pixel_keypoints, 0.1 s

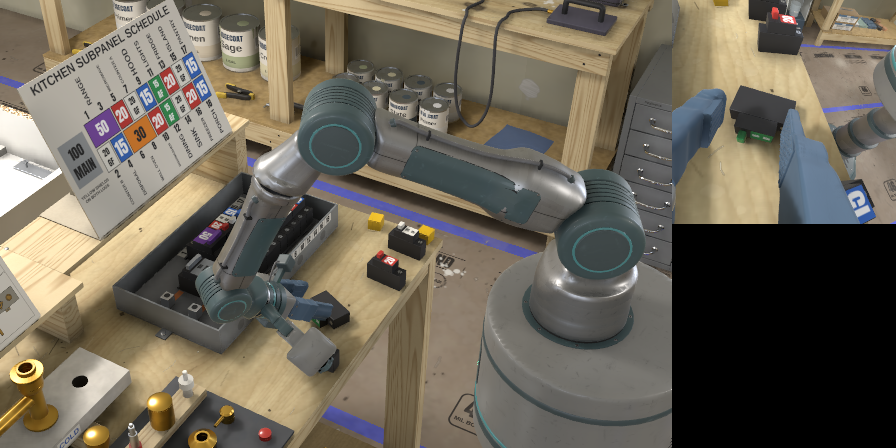R -25 158 1668, 64 18 75, 60 50 -63, 57. Base. Camera 2065, 0 -79 -62

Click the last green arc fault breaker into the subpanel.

R441620504473614504498649504 B500500500
